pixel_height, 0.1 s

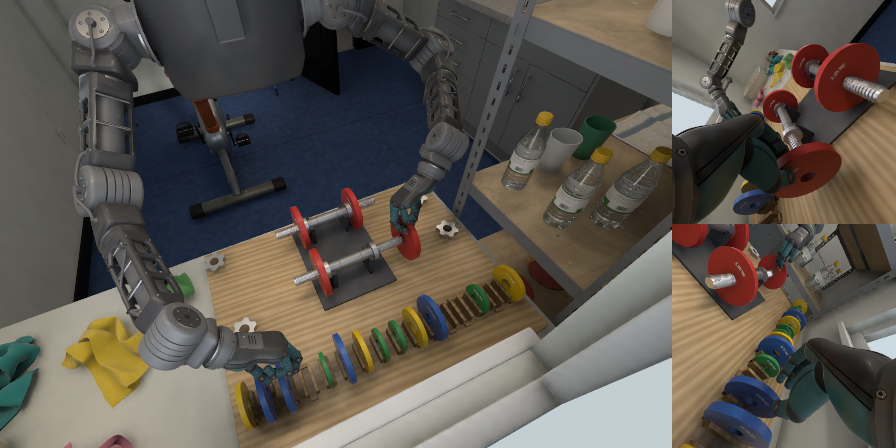R -154 644 170, 14 94 -31, 92 0 40, 24, tips 15 27 124, 23 67 126, 6 66 125, -10 40 66. L 138 649 519, 8 94 -33, 91 6 40, 9, tips 16 -34 124, 23 -58 125, 7 -58 125, -11 -43 56. Base. Camera 788, -5 77 64, 100 7 0

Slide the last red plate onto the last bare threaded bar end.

R277372144500500500501t500500500i500500500m500500500r500500500 L405225141500500500491t501473488i498515494m498513494r500500500 B500500500
